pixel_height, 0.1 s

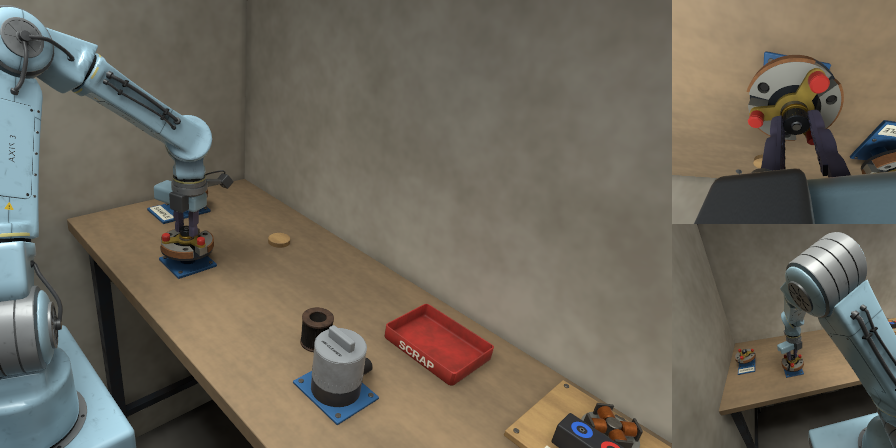R -253 546 987, 0 100 0, -90 0 44, 25. Camera 633, 4 46 89, 100 -9 0

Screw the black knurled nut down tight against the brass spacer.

R188230086500554499475
